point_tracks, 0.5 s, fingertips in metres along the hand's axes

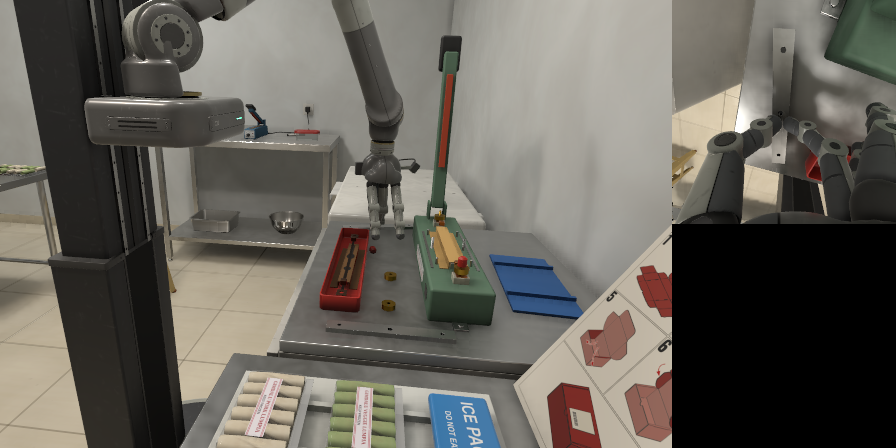R 108 -13 1094, -3 93 36, 15 36 -92, 1, tips 0 -15 176, 30 111 168, 0 9 178, -30 111 168. Base. Camera 366, 3 -95 -32
0: (379.3, 173.5, 1.051)
1: (375.1, 216.6, 1.104)
2: (376.9, 219.3, 1.085)
3 thumb: (0.000, -0.015, 0.176)
4 index: (0.030, 0.111, 0.168)
5 middle: (0.000, 0.009, 0.178)
6 ring: (-0.030, 0.111, 0.168)
base: (0.000, 0.000, 0.000)

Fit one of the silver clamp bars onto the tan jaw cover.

0: (380.1, 161.1, 1.041)
1: (375.9, 205.2, 1.094)
2: (377.8, 207.7, 1.075)
3 thumb: (0.000, 0.021, 0.154)
4 index: (0.030, 0.099, 0.175)
5 middle: (0.000, -0.040, 0.139)
6 ring: (-0.030, 0.099, 0.174)
